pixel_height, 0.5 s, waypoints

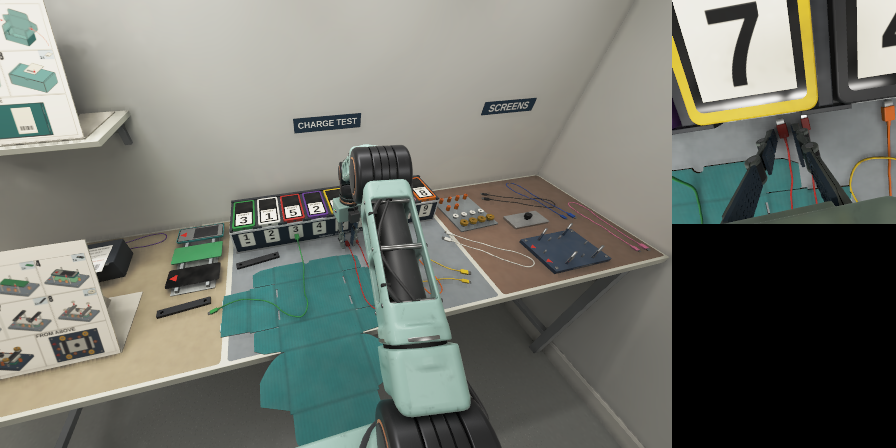R 43 677 691, 0 100 0, 94 0 35, 28. Base. Camera 699, 0 65 76, 100 0 0

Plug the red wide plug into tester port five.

R347241019500500500472 B501500500
